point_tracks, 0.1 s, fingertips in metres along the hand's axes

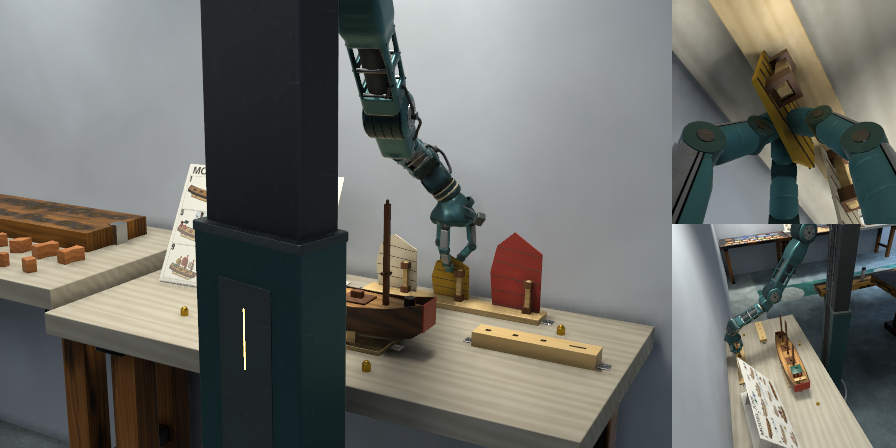R 257 89 1942, 1 97 23, -100 1 -1, 0, tips 0 -7 152, 9 5 153, -6 3 152. Base. Camera 1377, 0 -97 -24
0: (452.1, 210.1, 1.914)
1: (455.3, 262.9, 1.942)
2: (446.3, 263.0, 1.942)
3 thumb: (0.000, -0.007, 0.152)
4 index: (0.009, 0.005, 0.153)
5 middle: (-0.006, 0.003, 0.152)
base: (0.000, 0.000, 0.000)

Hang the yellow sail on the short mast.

0: (452.4, 201.3, 1.909)
1: (455.9, 254.4, 1.937)
2: (446.4, 254.5, 1.937)
3 thumb: (0.000, 0.004, 0.145)
4 index: (-0.010, -0.006, 0.141)
5 middle: (0.009, -0.005, 0.142)
